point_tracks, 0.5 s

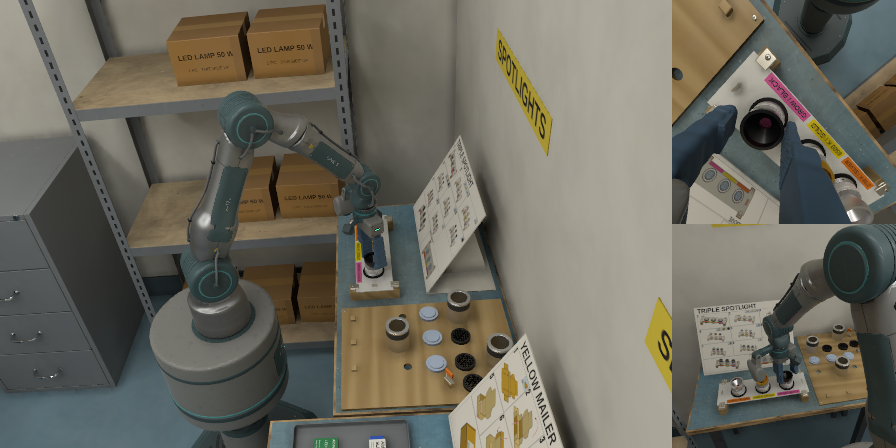R 92 85 1716, 9 80 59, -49 -48 72, 57. Base. Camera 1183, -10 -80 -60
0: (364.7, 219.1, 1.645)
1: (374.4, 259.8, 1.688)
2: (360.2, 245.8, 1.744)
base: (0.000, 0.000, 0.000)

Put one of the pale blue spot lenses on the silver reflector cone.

0: (369.8, 213.1, 1.606)
1: (381.4, 254.5, 1.651)
2: (362.9, 241.3, 1.704)
